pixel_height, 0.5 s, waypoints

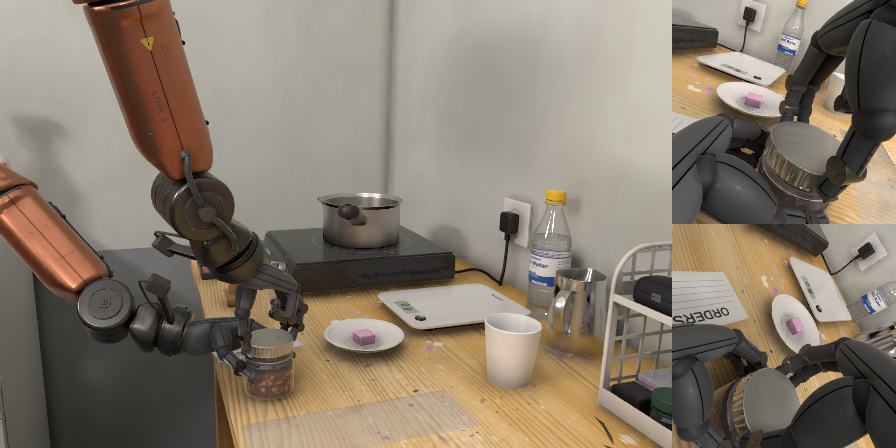R -81 292 673, 0 100 0, 70 -1 72, 52, tips 14 8 105, 20 72 106, 4 72 105, -8 36 47. L -81 328 673, 74 38 -56, -61 0 -80, 54, tips 13 -6 104, 18 -72 105, 4 -73 105, -10 -72 102. Camera 362, 0 21 98, 100 -1 0

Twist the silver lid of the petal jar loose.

R269336070500442500485t500535492i498482497m500482496r500500500 L267367029500500500485t499464492i500520498m499512499r500507500
